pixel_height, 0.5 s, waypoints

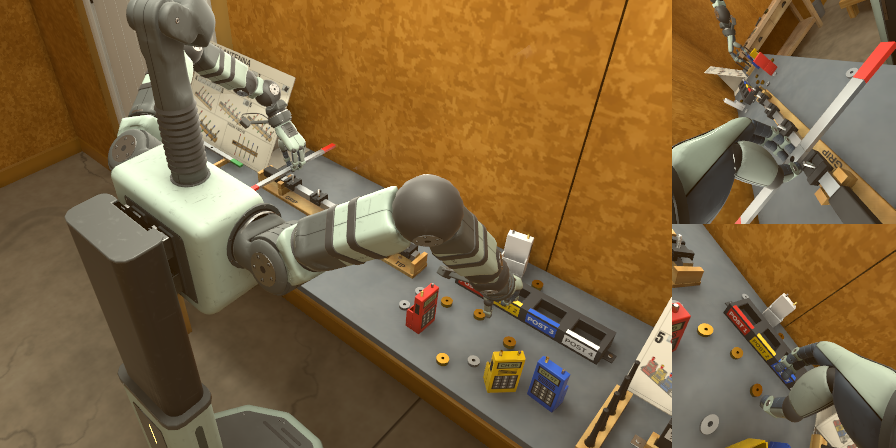R 301 893 791, 0 100 0, 67 -1 74, 33, tips 13 17 104, 20 62 105, 5 62 105, -8 34 55. L -136 918 1325, -1 100 0, -69 0 72, 9, tips 13 -29 104, 20 -51 104, 5 -50 104, -8 -36 47. Base. Camera 1031, -1 65 76, 100 2 0

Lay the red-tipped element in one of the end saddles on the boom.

R494305138500501500499t500500500i500500500m500501500r500500500 L291166107503500500491t500489497i499505499m500508496r500500500 B500500500
